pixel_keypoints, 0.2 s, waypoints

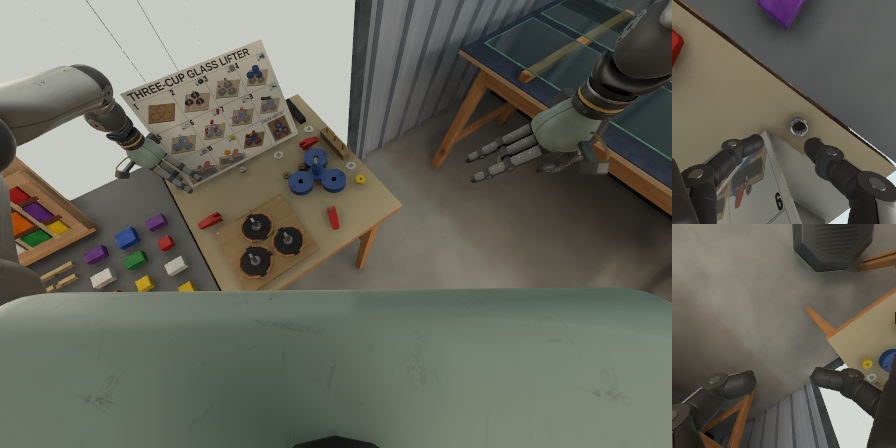R 356 -102 484, 0 43 90, -100 1 0, 45, tips 0 -32 129, 23 101 131, 0 31 130, -23 101 131. L -517 -146 790, 6 45 89, -92 -32 22, 37, tips 0 28 145, 23 -102 129, 0 -27 146, -23 -102 129. Base. Camera 726, 0 -42 -91

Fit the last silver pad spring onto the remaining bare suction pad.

R738345500700419500669419500t500500500i500503497m500500499r500503497 L307392528326426526341436525t500500500i500500500m500500500 B500500500
